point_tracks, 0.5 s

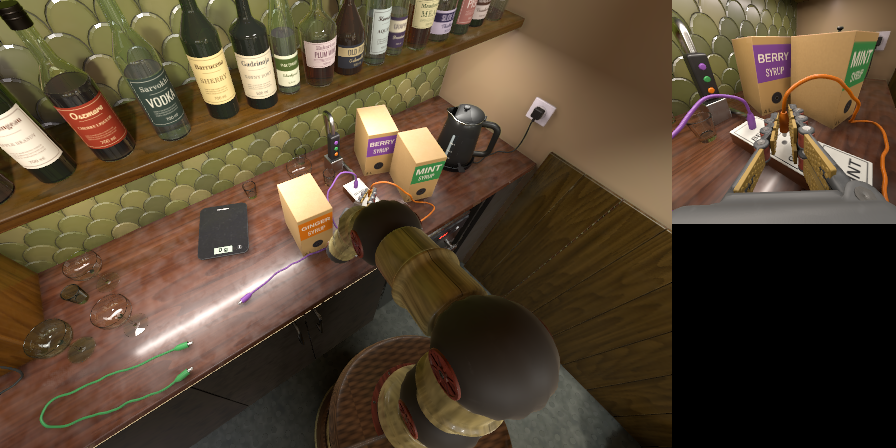R 117 -104 1082, 38 -64 67, 92 30 -23, 14. Base. Camera 927, 0 -56 -83
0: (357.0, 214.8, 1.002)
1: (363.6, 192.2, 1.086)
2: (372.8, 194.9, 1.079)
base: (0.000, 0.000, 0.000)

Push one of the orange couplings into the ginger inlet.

0: (356.4, 219.1, 1.023)
1: (364.8, 196.8, 1.105)
2: (370.2, 198.5, 1.100)
base: (0.000, 0.000, 0.001)
